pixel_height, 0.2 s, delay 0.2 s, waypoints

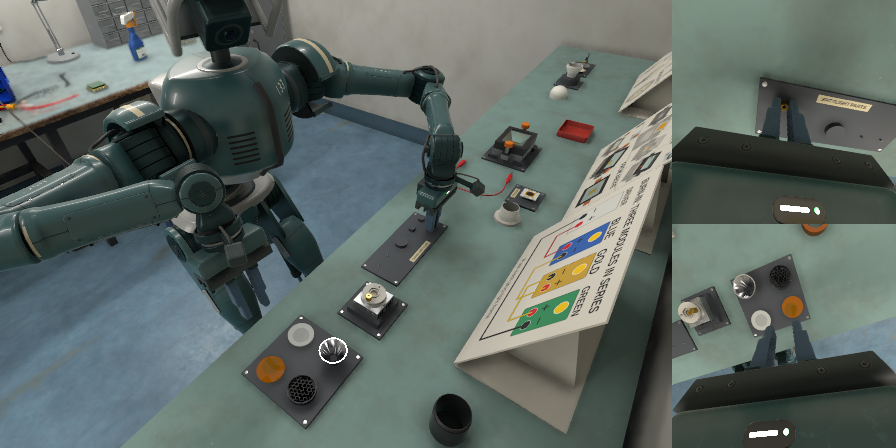R -149 513 394, 24 94 -24, -71 1 -70, 24. L 214 647 729, 0 100 0, -64 0 -77, 11. Base. Camera 671, -2 66 75, 100 3 0

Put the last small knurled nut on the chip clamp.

R253303158 L426217070501500500496 B500500500
